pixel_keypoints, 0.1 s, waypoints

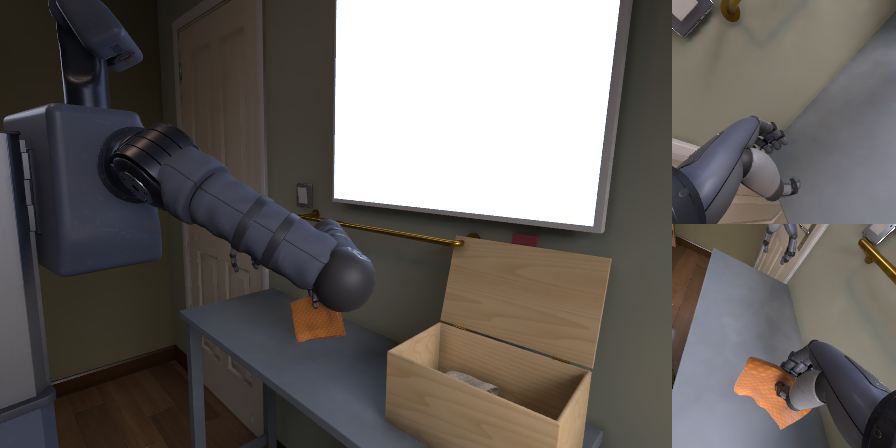R -53 206 996, 0 99 13, -18 -12 98, 4, tips 16 42 122, 21 61 125, 4 60 124, -12 58 121, -28 59 109. L -311 148 1330, 4 98 18, -89 12 -45, 52, tips 14 -14 124, 21 -80 126, 4 -80 126, -12 -81 121, -28 -83 109. Camera 506, 1 -99 -15

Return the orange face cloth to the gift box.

R482539485483610486483606479t501511495i499489497m500498499r500499500l500499500 L407512500402565502419560498t500500500i500500500m500500500r500500500l500500500
